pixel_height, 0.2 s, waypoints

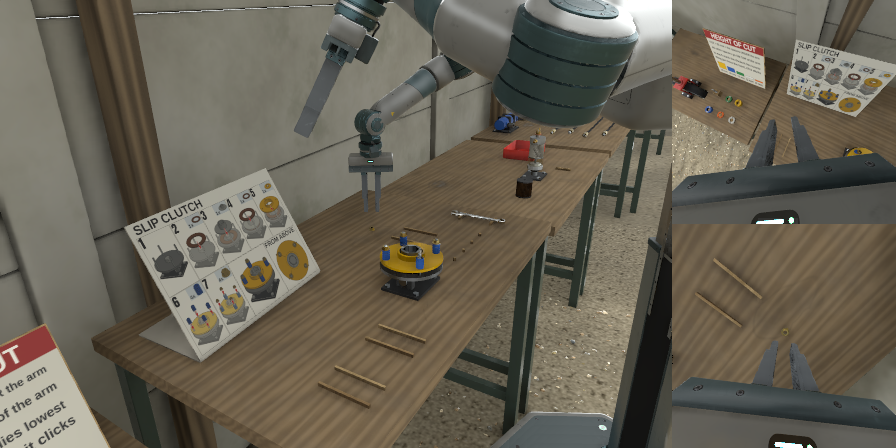R 79 560 1441, -1 100 0, -100 -1 9, 22. L -55 161 779, -48 88 3, 7 0 100, 28. Base. Camera 628, -2 39 92, 100 5 0

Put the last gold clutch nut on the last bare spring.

R371217038500466500500 L305124467 B499500500
